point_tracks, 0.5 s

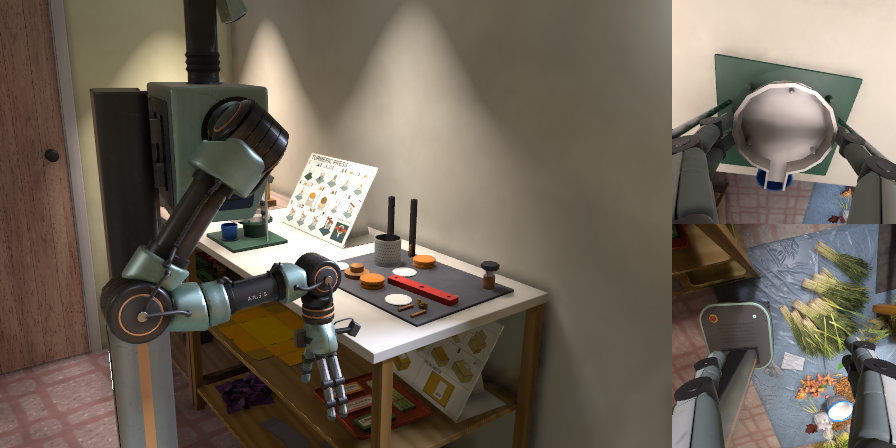R -30 320 1093, 2 98 21, 43 18 -89, 126, tips 0 -75 146, 12 74 147, -12 74 147. L -290 -38 2044, -2 97 25, 65 21 -73, 105, tips 0 63 146, 12 -59 147, -12 -59 147. Base. Camera 1426, 1 -96 -27
0: (317.8, 331.9, 1.068)
1: (304.9, 374.8, 1.158)
2: (335.9, 409.0, 1.029)
3: (0.000, -0.075, 0.146)
4: (0.012, 0.074, 0.147)
5: (-0.012, 0.074, 0.147)
10: (253.1, 179.0, 2.014)
11: (263.3, 215.7, 1.998)
12: (244.2, 208.9, 2.090)
13: (0.000, 0.063, 0.146)
14: (0.012, -0.059, 0.147)
15: (-0.012, -0.059, 0.147)
base: (0.000, 0.000, 0.000)

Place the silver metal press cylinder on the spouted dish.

0: (317.8, 331.9, 1.068)
1: (304.9, 374.7, 1.158)
2: (336.0, 408.9, 1.029)
10: (253.1, 176.2, 2.011)
11: (263.7, 213.0, 1.994)
12: (243.8, 206.1, 2.089)
13: (0.000, 0.065, 0.146)
14: (0.012, -0.062, 0.147)
15: (-0.012, -0.062, 0.147)
